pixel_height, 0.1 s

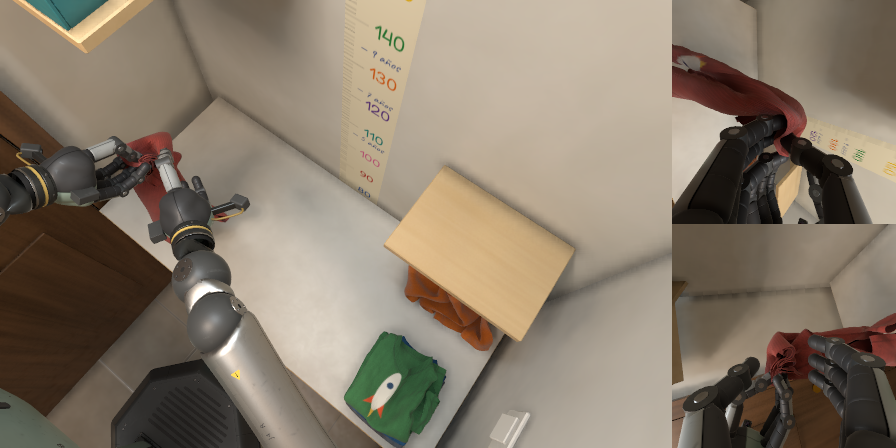R -265 651 336, -38 34 86, 14 94 -31, 55, tips 0 -37 145, 23 36 147, 0 36 146, -23 36 147. L -338 645 359, 49 62 61, 39 -79 48, 1, tips 0 5 143, 23 -3 145, 0 -13 148, -23 0 143. Base. Camera 1176, 1 94 35, 100 -1 0

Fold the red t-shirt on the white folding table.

R175171524500500500499t500500500i500500500m500500500r500500500 L132159531500500500499t500490495i500503499m500513496r500500500 B500500500
